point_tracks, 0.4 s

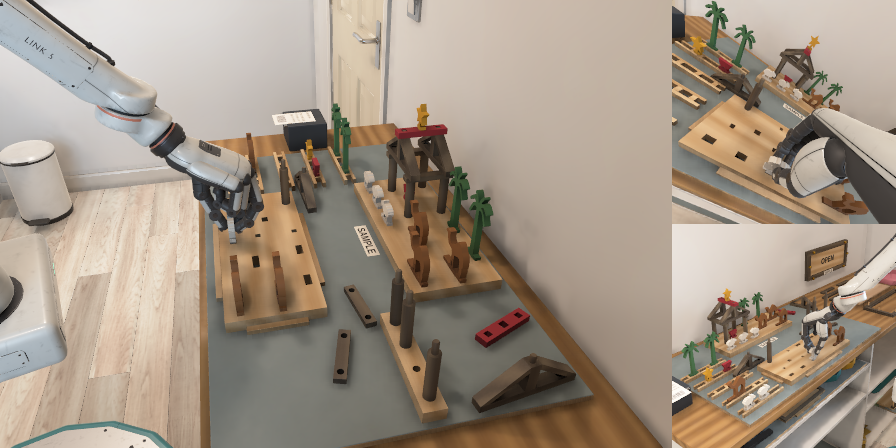R -205 -6 1020, 2 83 56, 99 -10 12, 7, tips 21 52 176, 34 80 178, 9 82 178, -14 61 79, -31 59 72. Base. Camera 630, -1 -84 -54
0: (220.9, 164.9, 0.953)
1: (222.5, 220.7, 1.018)
2: (236.5, 219.3, 1.021)
3: (0.021, 0.052, 0.176)
4: (0.034, 0.080, 0.178)
5: (0.009, 0.082, 0.178)
6: (-0.014, 0.061, 0.079)
7: (-0.031, 0.059, 0.072)
base: (0.000, 0.000, 0.000)

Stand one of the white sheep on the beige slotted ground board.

0: (221.7, 169.0, 0.958)
1: (225.0, 224.2, 1.023)
2: (235.4, 223.1, 1.025)
3: (0.023, 0.067, 0.171)
4: (0.032, 0.072, 0.175)
5: (0.008, 0.075, 0.175)
6: (-0.014, 0.062, 0.079)
7: (-0.030, 0.059, 0.072)
